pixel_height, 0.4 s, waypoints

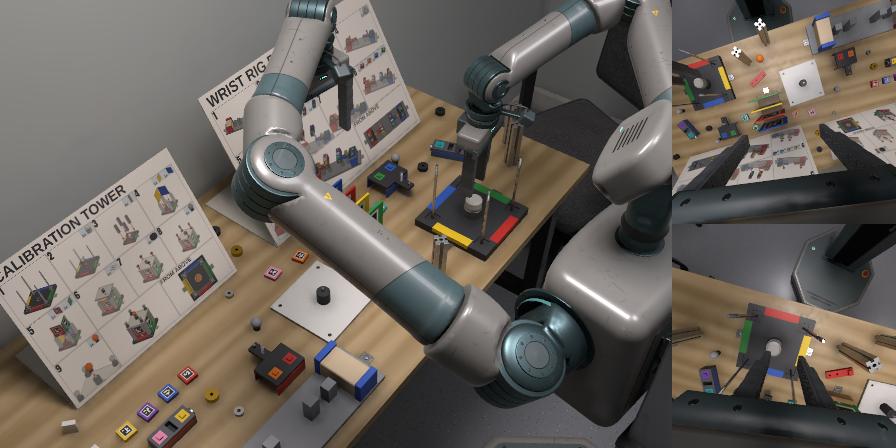R 256 1142 1233, -1 100 0, -53 0 -85, 49. L -59 964 1167, 0 100 0, -73 0 -68, 128. Base. Camera 1275, -2 71 70, 100 3 0

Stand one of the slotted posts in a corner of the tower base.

R451203180500442499495 L316139311500500500500 B500500500
